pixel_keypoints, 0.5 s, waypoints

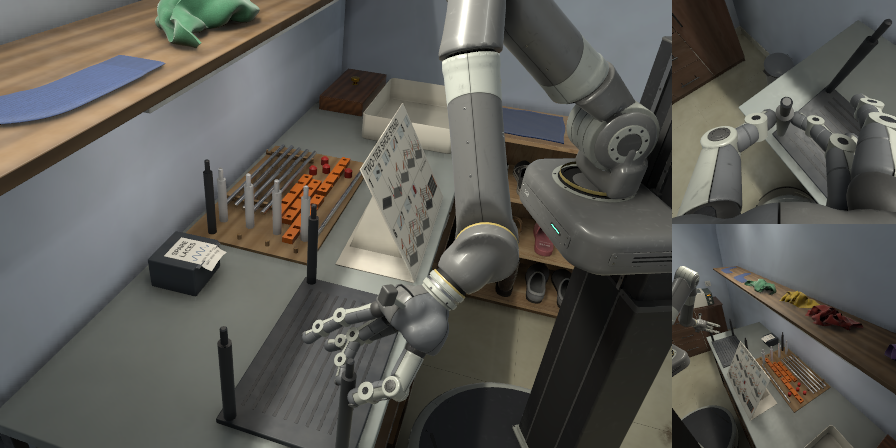R 25 232 837, -68 73 9, -46 -52 72, 17, tips 0 -22 175, 30 95 176, 0 19 178, -30 102 174. Base. Camera 820, 5 -84 -54

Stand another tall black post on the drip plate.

R571656507519750512512733501t500507498i500500500m500489497r500505496 B500500500
